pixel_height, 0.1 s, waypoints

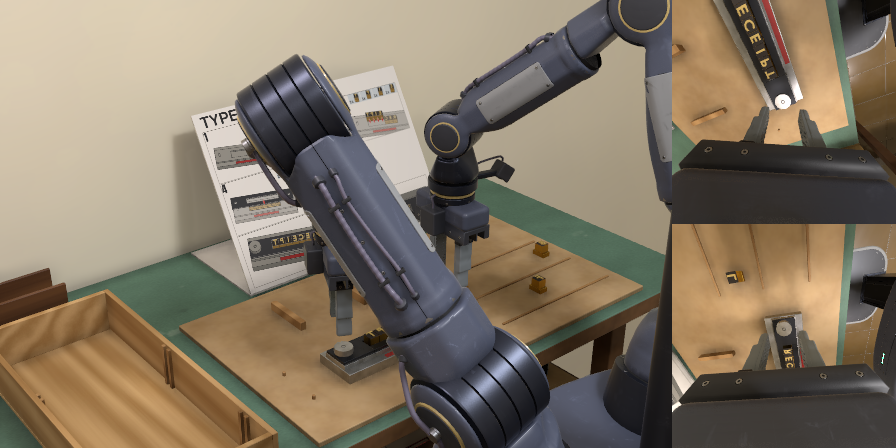R 152 707 1299, 0 100 0, 55 0 -83, 40. L -7 707 1180, 0 100 0, 17 0 -99, 40. Base. Camera 803, -1 43 90, 100 2 0

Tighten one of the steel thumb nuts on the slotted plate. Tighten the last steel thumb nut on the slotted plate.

R452258117500475500500 L336304117500475500500 B500500500
